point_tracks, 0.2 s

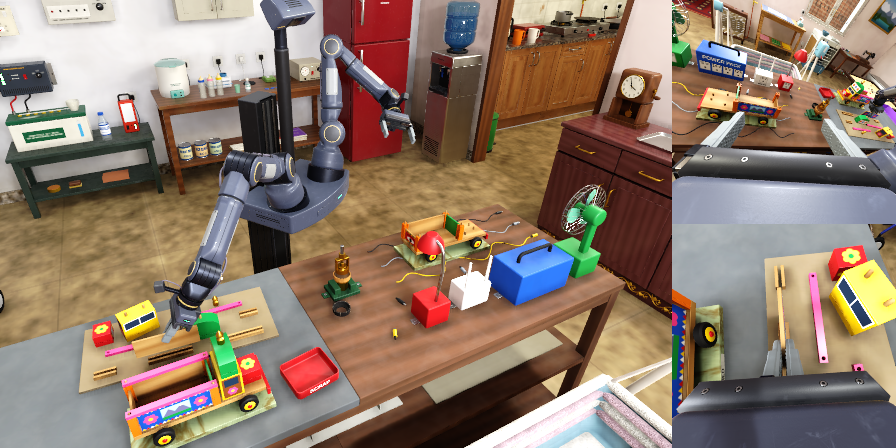R -464 308 1224, -54 80 25, -37 -49 79, 5. L 248 -338 1739, 11 82 -56, -92 -13 -37, 110. Base. Camera 995, 0 -85 -53
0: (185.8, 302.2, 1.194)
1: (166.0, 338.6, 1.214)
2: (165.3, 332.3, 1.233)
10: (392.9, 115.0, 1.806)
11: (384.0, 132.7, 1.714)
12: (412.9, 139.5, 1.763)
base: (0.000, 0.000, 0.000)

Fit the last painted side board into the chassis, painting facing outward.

0: (184.9, 297.9, 1.186)
1: (164.8, 334.1, 1.207)
2: (164.3, 329.0, 1.223)
10: (393.0, 115.0, 1.806)
11: (384.0, 132.7, 1.714)
12: (412.9, 139.5, 1.763)
